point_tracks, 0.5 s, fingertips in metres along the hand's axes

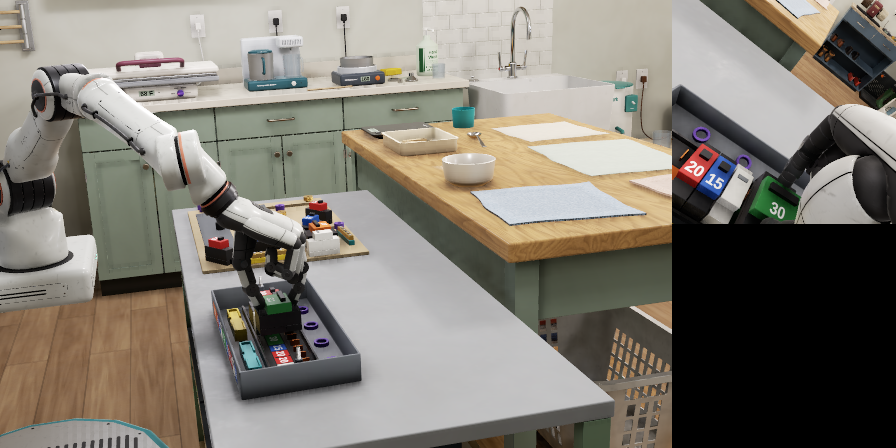R -103 124 1456, 6 96 28, 97 -13 22, 20, tips 21 38 177, 22 96 178, 9 64 89, -14 60 80, -31 59 72. Base. Camera 605, -5 -96 -27
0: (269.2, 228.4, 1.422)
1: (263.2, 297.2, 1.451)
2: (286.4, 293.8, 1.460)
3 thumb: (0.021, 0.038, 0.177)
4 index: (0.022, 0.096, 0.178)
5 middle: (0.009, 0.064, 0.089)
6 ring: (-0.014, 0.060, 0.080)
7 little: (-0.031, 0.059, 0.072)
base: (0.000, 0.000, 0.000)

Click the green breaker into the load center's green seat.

0: (269.2, 228.2, 1.426)
1: (267.4, 296.1, 1.457)
2: (282.0, 294.0, 1.463)
3 thumb: (0.023, 0.054, 0.173)
4 index: (0.024, 0.081, 0.174)
6 ring: (-0.015, 0.060, 0.080)
